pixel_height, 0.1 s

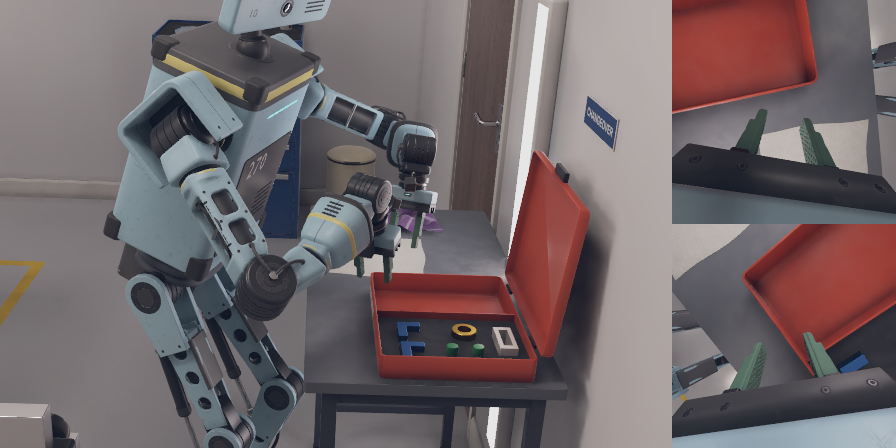R 113 783 1733, 12 96 27, 92 0 -39, 50. L 185 775 1902, -12 95 -27, -92 0 40, 44. Base. Camera 887, 1 36 93, 100 -4 0

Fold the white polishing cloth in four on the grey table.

R373272104500500500500 L402240112 B486531551
